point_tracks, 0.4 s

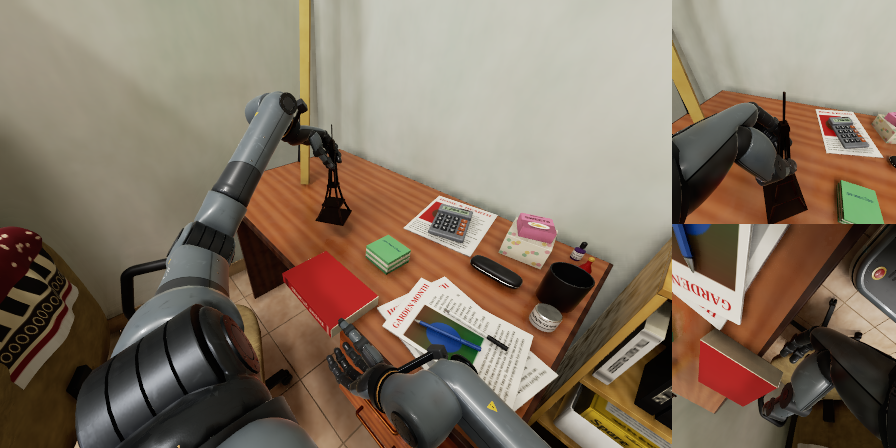R 17 237 557, -57 -47 67, 0 82 58, 73, tips 17 2 124, 28 91 125, 6 92 125, -17 92 121. L -7 -174 756, 58 76 29, -33 55 -77, 20, tips 16 -27 123, 25 -63 125, 6 -64 125, -14 -62 121. Camera 541, 0 -82 -58
0: (383.5, 389.7, 0.477)
1: (343.5, 324.6, 0.530)
2: (342.7, 350.5, 0.584)
3: (0.017, 0.002, 0.124)
4: (0.028, 0.091, 0.125)
5: (0.006, 0.092, 0.125)
6: (-0.017, 0.092, 0.121)
10: (306.2, 123.6, 0.721)
11: (330.1, 163.5, 0.740)
12: (334.9, 158.2, 0.771)
13: (0.016, -0.027, 0.123)
14: (0.025, -0.063, 0.125)
15: (0.006, -0.064, 0.125)
16: (-0.014, -0.062, 0.121)

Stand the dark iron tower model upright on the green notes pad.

0: (383.6, 389.9, 0.476)
1: (343.5, 324.7, 0.530)
2: (342.8, 350.6, 0.584)
10: (338.1, 124.9, 0.680)
11: (358.4, 168.8, 0.691)
12: (363.7, 165.6, 0.707)
13: (0.021, -0.061, 0.109)
14: (0.023, -0.042, 0.117)
15: (0.006, -0.053, 0.120)
16: (-0.014, -0.057, 0.119)
